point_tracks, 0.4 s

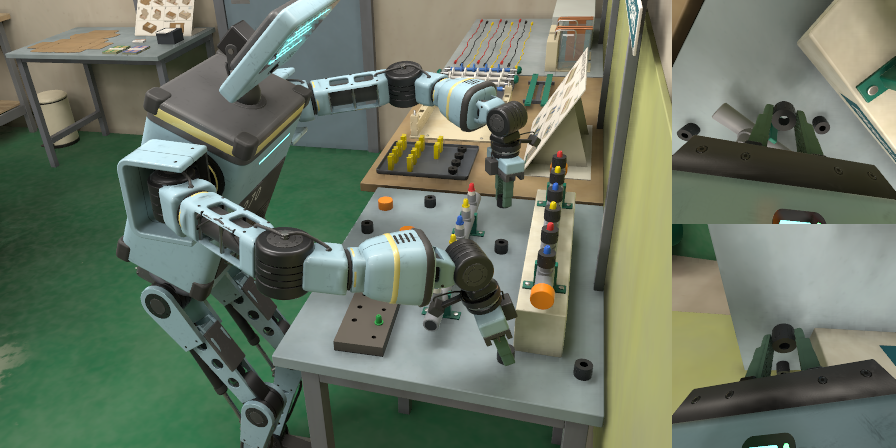R 310 233 1183, 42 79 45, -2 -49 87, 30. L 413 -63 1591, 9 86 49, 21 47 -86, 30. Base. Camera 855, -8 -87 -49
0: (483.3, 302.1, 1.129)
1: (507.4, 359.3, 1.161)
2: (500.7, 341.3, 1.205)
10: (504.5, 152.9, 1.532)
11: (507.0, 202.1, 1.570)
12: (498.3, 193.2, 1.613)
base: (0.000, 0.000, 0.000)

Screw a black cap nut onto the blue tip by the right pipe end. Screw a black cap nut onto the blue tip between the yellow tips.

0: (482.8, 284.9, 1.112)
1: (506.6, 341.4, 1.149)
2: (500.7, 327.3, 1.184)
10: (485.8, 142.5, 1.460)
11: (492.1, 191.7, 1.508)
12: (476.6, 187.8, 1.532)
